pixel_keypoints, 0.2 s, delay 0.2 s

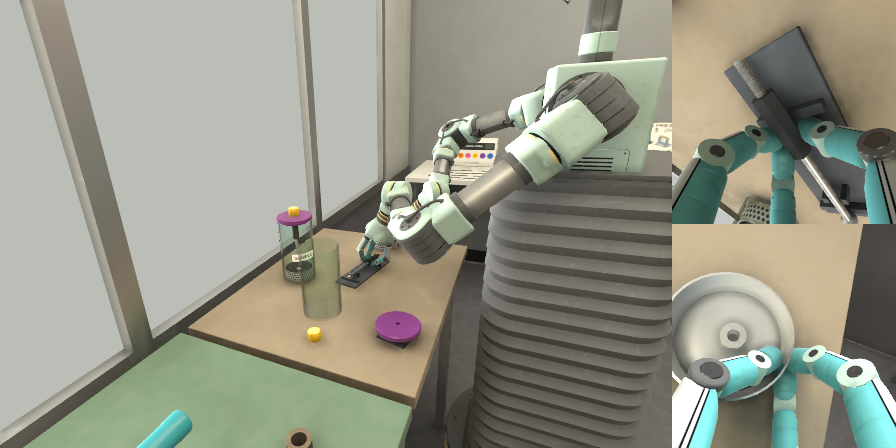R 201 48 1304, -50 62 61, 56 -30 77, 3, tips 0 -10 147, 7 5 145, -7 5 145. L 101 109 1133, -28 79 54, 75 54 -39, 9, tips 0 20 146, 5 -6 146, -9 -6 144. Base. Camera 520, -5 -94 -34

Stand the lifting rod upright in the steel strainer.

R576487500552522494557516507t500489500i511506501m490505501 L545506500534554502529549499t500485493i493516492m504508496 B500500500
